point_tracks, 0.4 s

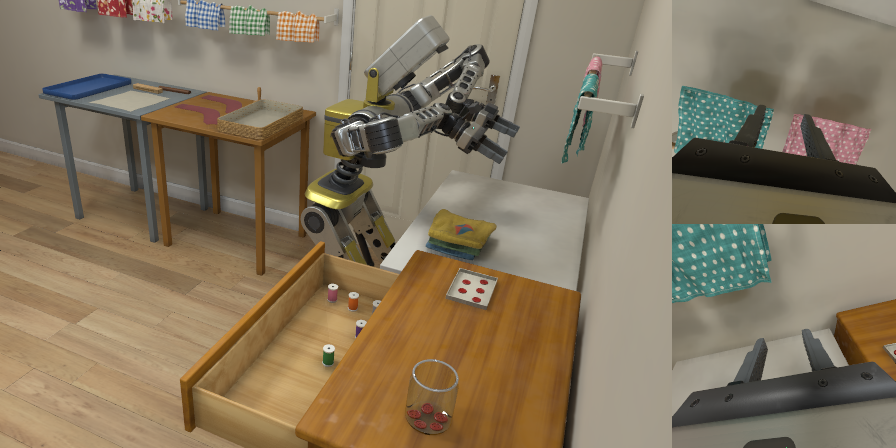R 466 -194 1604, 81 57 -15, -43 40 -81, 50. L 572 -300 1820, 86 47 -22, 43 -40 81, 50. Base. Camera 1644, 5 -88 -46
0: (463.6, 131.6, 1.622)
1: (501.7, 151.0, 1.633)
2: (496.9, 158.4, 1.576)
10: (478.8, 113.7, 1.847)
11: (514.6, 126.8, 1.849)
12: (510.9, 132.6, 1.792)
base: (0.000, 0.000, 0.000)

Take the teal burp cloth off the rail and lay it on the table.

0: (462.7, 130.4, 1.628)
1: (505.5, 140.6, 1.621)
2: (500.8, 147.7, 1.565)
10: (482.3, 109.3, 1.851)
11: (520.4, 116.7, 1.844)
12: (517.0, 122.1, 1.786)
